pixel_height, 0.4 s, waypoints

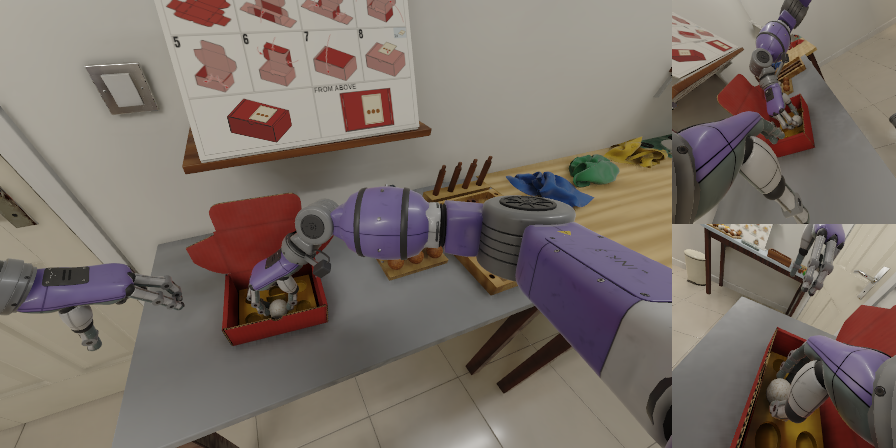R -123 487 286, 4 99 -13, -100 2 -10, 32, tips 15 21 124, 24 68 126, 6 69 125, -10 43 56. L -314 385 200, 7 100 4, -82 8 -57, 96, tips 15 12 123, 24 -106 124, 6 -106 125, -10 -40 67. Base. Head -15 42. Camera 531, 0 67 74, 100 0 0

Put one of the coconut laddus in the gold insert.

R276305044500500500502t500499500i500502500m500501500r500499501 Lt500500499i500500500m500500500r500500500 B500500500
